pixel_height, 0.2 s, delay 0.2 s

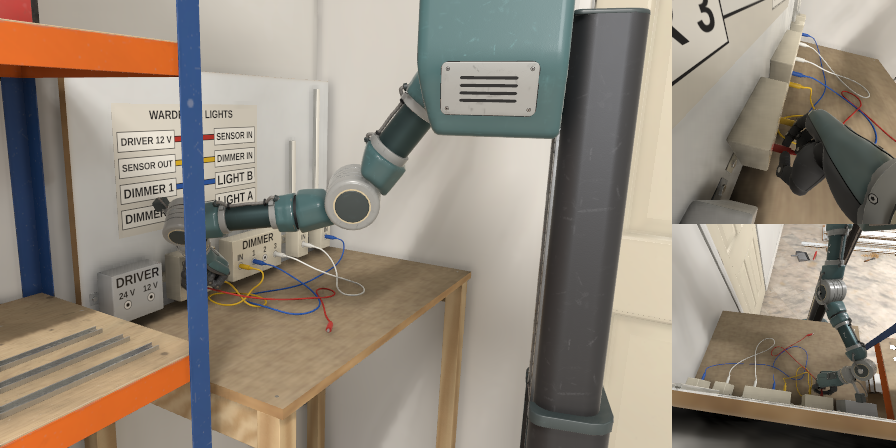R -295 402 1159, -37 90 22, 63 7 77, 0, tips 15 37 106, 18 57 108, 6 45 63, -10 43 56, -22 41 51. Base. Camera 442, 0 21 98, 100 -2 0

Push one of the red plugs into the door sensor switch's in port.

R194288040500500500501t500497500i499502500m500500500r500500500l501500501 B500500499
